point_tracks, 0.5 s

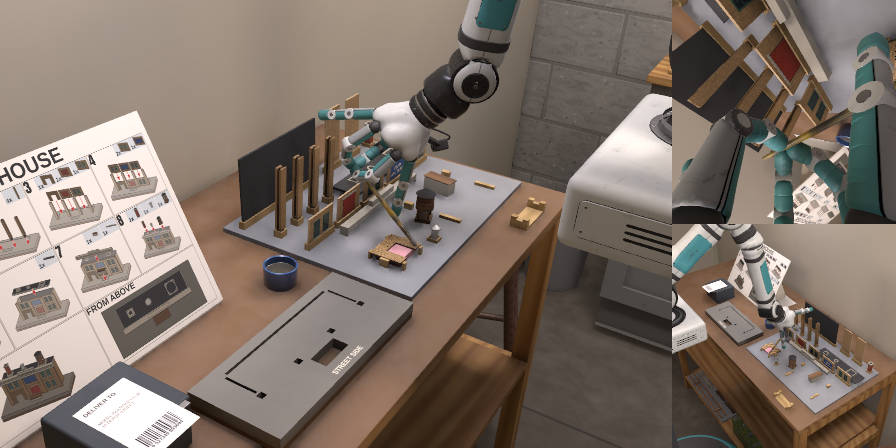R 26 -91 1298, -71 53 46, -36 29 -89, 3, tips 0 -8 132, 100 -32 140, 6 8 133, -6 8 133, -100 -33 140. Base. Camera 690, 4 -87 -49
0: (406.0, 124.4, 1.243)
1: (353.2, 165.8, 1.309)
2: (348.4, 169.0, 1.288)
3: (0.000, -0.008, 0.132)
4: (0.100, -0.032, 0.140)
5: (0.006, 0.008, 0.133)
6: (-0.006, 0.008, 0.133)
7: (-0.100, -0.033, 0.140)
base: (0.000, 0.000, 0.000)

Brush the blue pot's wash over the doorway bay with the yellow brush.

0: (385.8, 120.0, 1.259)
1: (334.4, 161.4, 1.323)
2: (329.9, 164.1, 1.305)
3: (0.000, -0.001, 0.127)
5: (0.000, 0.001, 0.126)
6: (-0.003, 0.003, 0.130)
7: (-0.100, -0.032, 0.140)
